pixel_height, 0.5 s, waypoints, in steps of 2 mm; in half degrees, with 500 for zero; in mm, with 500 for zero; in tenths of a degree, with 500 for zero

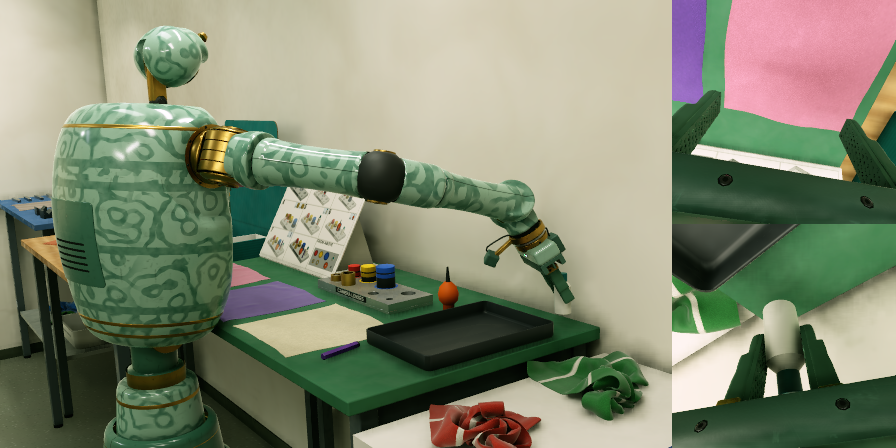R 416 418 1460, 48 87 5, -12 1 99, 30. L -328 321 2010, 1 100 1, -51 0 86, 110. Base. Camera 1336, -1 17 98, 100 5 0

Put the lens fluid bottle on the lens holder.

R531259492500500501494 L217217507 B500500500
